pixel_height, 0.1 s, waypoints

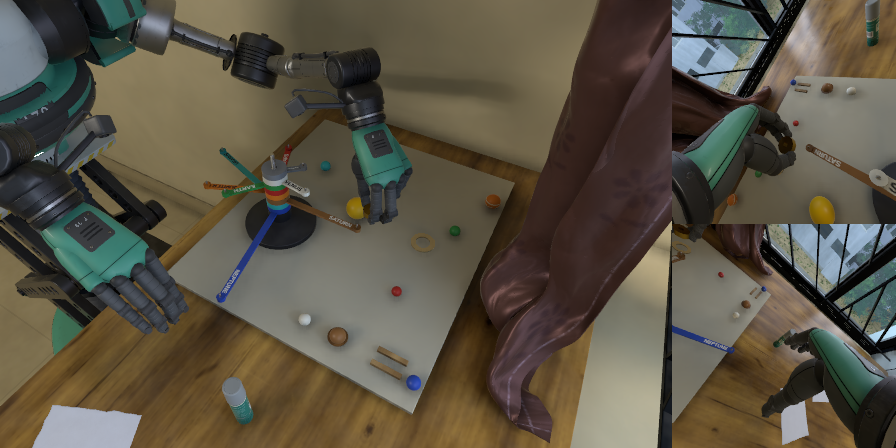R -248 470 317, 0 100 1, 86 0 -50, 96, tips 15 -12 123, 21 106 124, 4 106 125, -13 107 122, -28 104 102. L 59 512 504, 2 100 1, -42 0 91, 21, tips 15 -29 124, 24 -65 125, 6 -66 125, -10 -42 57, -22 -41 51. Base. Camera 641, 0 74 68, 100 0 0

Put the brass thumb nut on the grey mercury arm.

R143288172499500500500 L333180165501496501487t501484495i499508498m499508497r500501500l501501501 B500500500
